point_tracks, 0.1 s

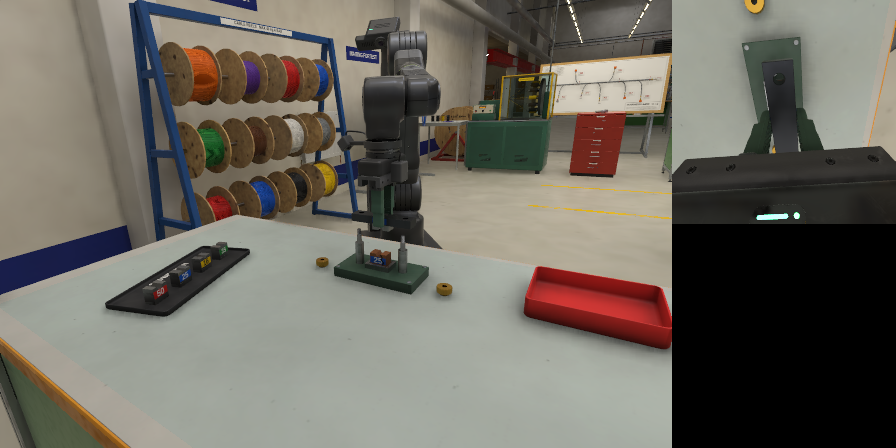R 93 -11 735, 4 95 30, 56 -28 78, 28. Base. Camera 1257, -5 -95 -30
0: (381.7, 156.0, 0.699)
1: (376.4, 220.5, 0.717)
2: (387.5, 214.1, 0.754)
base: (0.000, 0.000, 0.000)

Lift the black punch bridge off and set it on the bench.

0: (393.5, 152.3, 0.737)
1: (391.1, 211.9, 0.766)
2: (395.3, 209.5, 0.781)
